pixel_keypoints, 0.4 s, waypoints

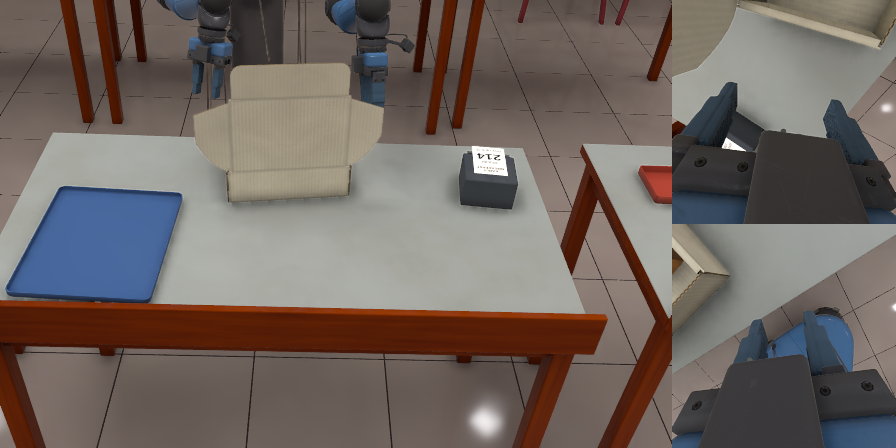R -317 -326 1831, -16 91 37, -93 -26 24, 41. L 84 -273 1726, 1 94 33, -19 -33 93, 94. Base. Camera 1045, 5 -77 -63

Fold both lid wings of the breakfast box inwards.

R374228499380305500358297500 L534244499528317499540330499 B498504492
